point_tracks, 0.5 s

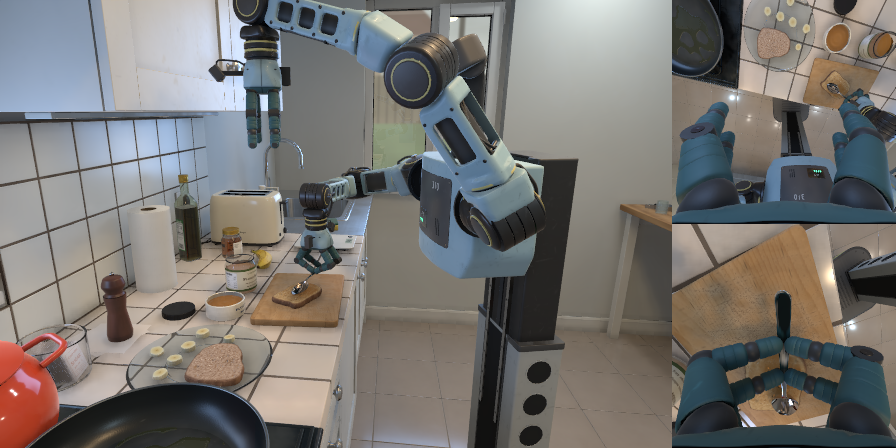R -49 137 1175, 3 95 30, 89 11 -45, 1, tips 19 -9 108, 19 8 108, -19 7 108, -19 -8 108. L -129 -157 781, 1 97 25, -11 -25 96, 112, tips 19 66 131, 19 -66 131, -19 -66 131, -19 66 131. Base. Camera 489, 0 -97 -25
0: (315.6, 231.4, 1.140)
1: (314.1, 272.2, 1.180)
2: (320.6, 273.4, 1.170)
3: (0.019, -0.009, 0.108)
4: (0.019, 0.008, 0.108)
5: (-0.019, 0.007, 0.108)
6: (-0.019, -0.008, 0.108)
10: (261.3, 67.7, 0.751)
11: (266.4, 135.4, 0.844)
12: (262.5, 139.5, 0.718)
13: (0.019, 0.066, 0.131)
14: (0.019, -0.066, 0.131)
15: (-0.019, -0.066, 0.131)
16: (-0.019, 0.066, 0.131)
base: (0.000, 0.000, 0.000)

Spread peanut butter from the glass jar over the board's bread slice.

0: (274.8, 229.4, 1.082)
1: (277.6, 271.8, 1.126)
2: (281.4, 274.1, 1.110)
3: (0.019, -0.006, 0.107)
4: (0.019, 0.004, 0.104)
5: (-0.019, 0.003, 0.105)
6: (-0.019, -0.003, 0.105)
10: (261.3, 67.7, 0.751)
11: (266.4, 135.3, 0.844)
12: (262.5, 139.5, 0.718)
